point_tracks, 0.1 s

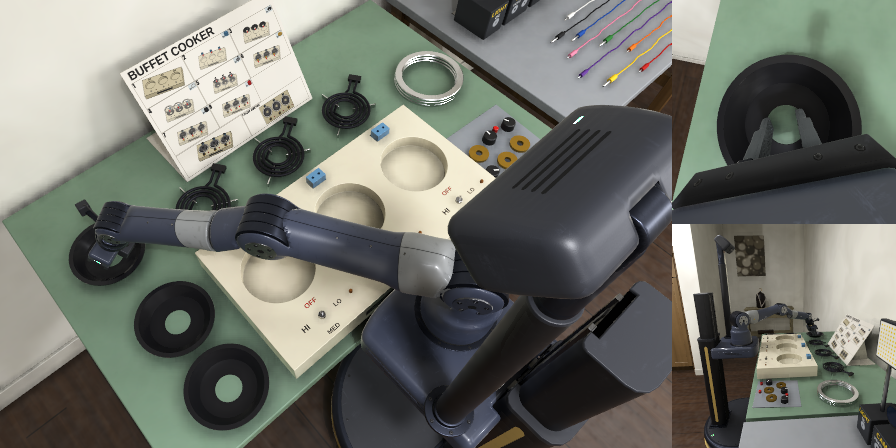R -528 67 1232, -44 31 84, 33 -81 47, 35. Base. Camera 1118, 0 -50 -87
0: (111.6, 236.9, 1.131)
1: (101.1, 262.0, 1.219)
2: (113.8, 242.1, 1.245)
base: (0.000, 0.000, 0.000)

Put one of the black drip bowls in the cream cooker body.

0: (112.0, 237.0, 1.133)
1: (101.4, 262.4, 1.221)
2: (114.4, 242.0, 1.248)
